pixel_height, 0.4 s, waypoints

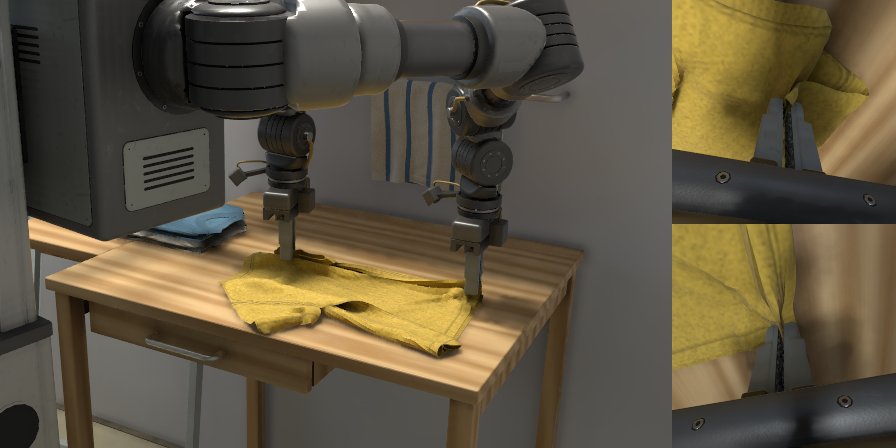R 230 492 1231, 2 100 3, 45 -3 89, 3. L -70 485 1351, 1 100 4, 28 -4 96, 5. Base. Camera 524, 1 31 95, 100 -3 0

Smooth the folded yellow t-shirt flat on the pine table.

R470278046505500498497 L283246051504500499502 B500500500
